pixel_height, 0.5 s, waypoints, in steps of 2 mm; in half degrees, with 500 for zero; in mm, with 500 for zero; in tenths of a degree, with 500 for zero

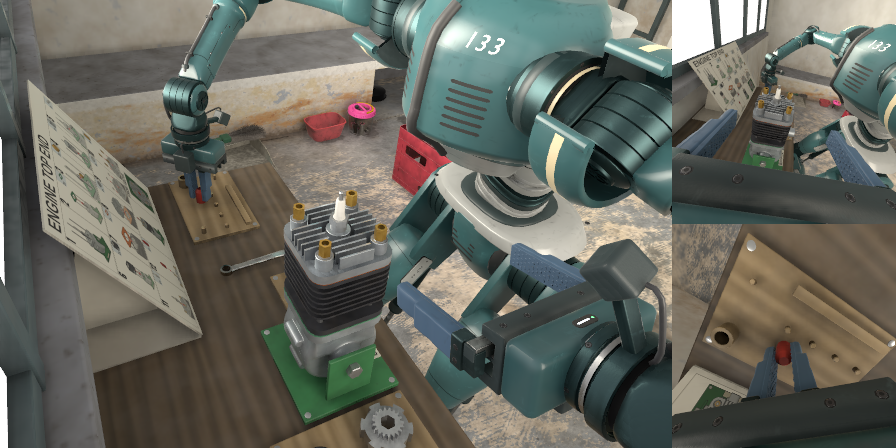R -235 615 835, 1 100 2, 95 -1 -31, 18. L 131 293 298, -44 26 86, 89 0 46, 110. Base. Camera 1366, 4 63 78, 100 -6 0

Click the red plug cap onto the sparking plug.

R204179401500500500494 L470278536 B499500500
